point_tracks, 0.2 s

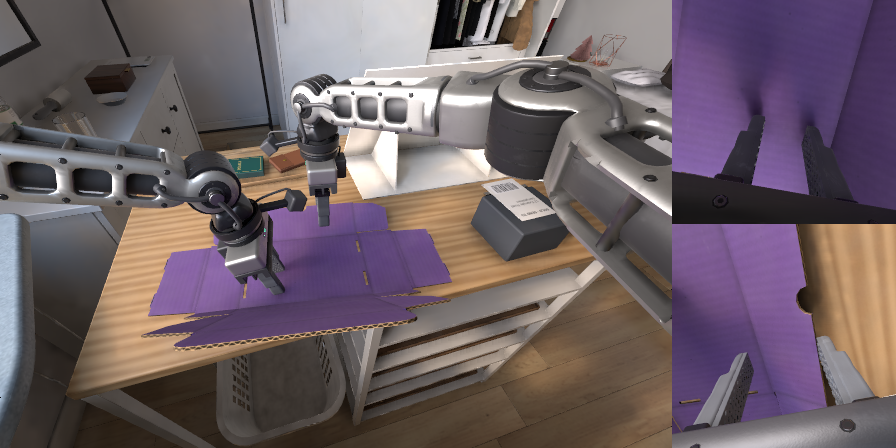R -27 -29 565, 1 75 66, -13 -65 75, 57. L -101 90 488, 24 67 70, 14 69 -71, 34. Base. Head -8 44. Camera 1240, 0 -72 -69
0: (318.2, 152.8, 0.486)
1: (323.2, 220.9, 0.536)
2: (319.4, 197.0, 0.594)
10: (243.5, 229.6, 0.404)
11: (275.8, 289.4, 0.468)
12: (276.1, 263.3, 0.507)
base: (0.000, 0.000, 0.000)
head: (-0.140, 0.768)

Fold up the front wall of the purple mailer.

0: (317.0, 150.5, 0.484)
1: (322.2, 219.3, 0.532)
2: (318.2, 196.6, 0.590)
10: (245.5, 236.0, 0.414)
11: (277.1, 293.6, 0.478)
12: (277.1, 267.7, 0.517)
head: (-0.140, 0.767)
